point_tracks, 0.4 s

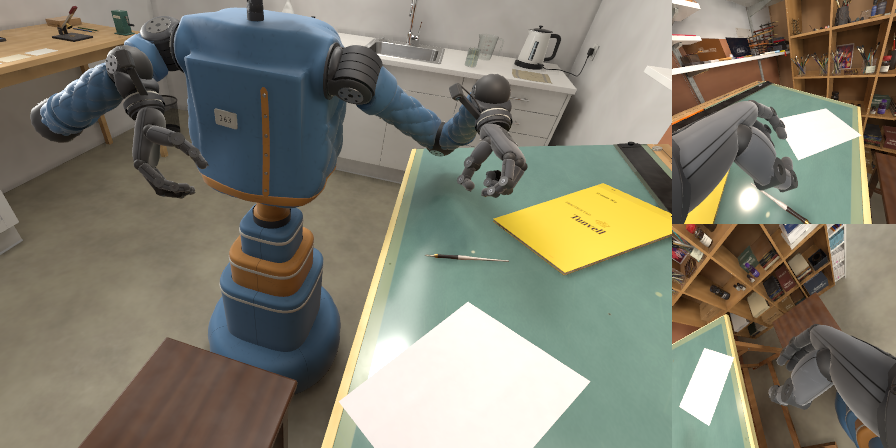R -251 -84 623, 85 52 6, -52 85 -7, 34, tips 17 20 124, 26 69 124, 6 72 125, -15 71 121. L 257 -53 656, -44 88 17, -46 -38 80, 16, tips 17 -23 108, 26 -67 109, 6 -43 75, -13 -40 67. Camera 1464, 8 -79 -61
0: (128.0, 136.7, 0.616)
1: (198.2, 161.3, 0.625)
2: (181.1, 187.4, 0.621)
3: (0.017, 0.020, 0.124)
4: (0.026, 0.069, 0.124)
5: (0.006, 0.072, 0.125)
6: (-0.015, 0.071, 0.121)
10: (511.1, 132.4, 0.636)
11: (469.1, 190.5, 0.670)
12: (484.4, 196.8, 0.641)
13: (0.017, -0.023, 0.108)
14: (0.026, -0.067, 0.109)
15: (0.006, -0.043, 0.075)
16: (-0.013, -0.040, 0.067)

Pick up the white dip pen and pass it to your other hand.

0: (159.4, 175.5, 0.646)
1: (225.6, 190.3, 0.644)
2: (217.7, 212.8, 0.653)
3: (0.016, 0.024, 0.123)
4: (0.025, 0.070, 0.125)
5: (0.006, 0.070, 0.126)
6: (-0.015, 0.070, 0.121)
10: (513.4, 142.8, 0.612)
11: (475.7, 204.1, 0.661)
12: (488.3, 210.8, 0.634)
13: (0.017, -0.026, 0.107)
14: (0.025, -0.063, 0.108)
